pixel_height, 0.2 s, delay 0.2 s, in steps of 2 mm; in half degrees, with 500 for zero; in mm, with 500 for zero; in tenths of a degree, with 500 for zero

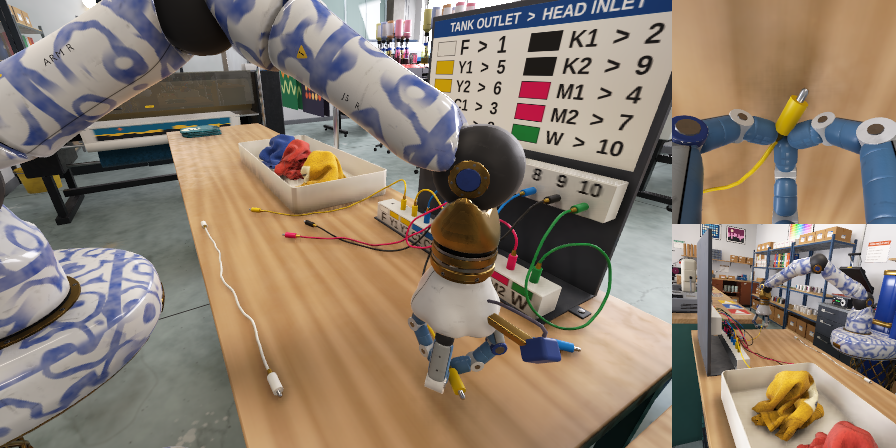R 121 335 278, 0 100 0, -100 0 -1, 4, tips 0 -14 132, 9 7 131, -3 4 131. Base. Camera 1190, -1 44 90, 100 3 0

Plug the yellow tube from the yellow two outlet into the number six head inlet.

R440278477499496500496t500506496i495496496m507495495 B500500500
